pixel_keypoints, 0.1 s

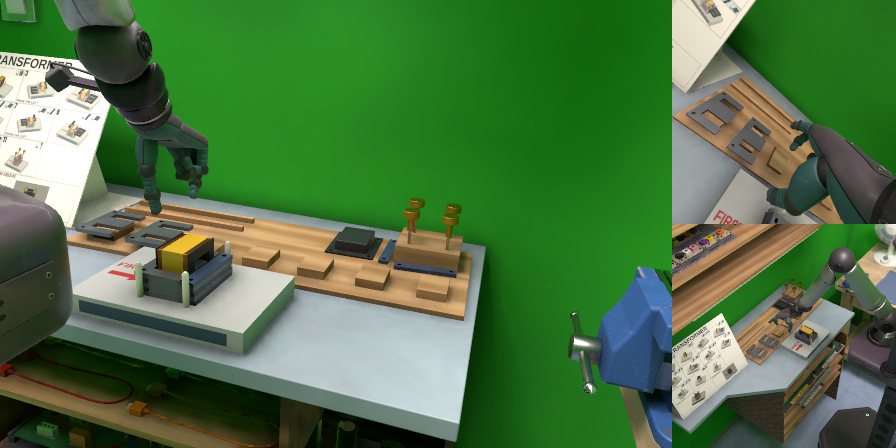R -240 -37 786, -3 94 33, 25 -31 92, 86, tips 15 13 125, 24 130 110, 4 98 125, -10 40 66, -21 39 60. Base. Camera 361, 6 -94 -34

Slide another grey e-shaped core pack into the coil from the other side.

R304335572292468568334440564t499499500i500500500m500501499r500499500l500500500 B500500500
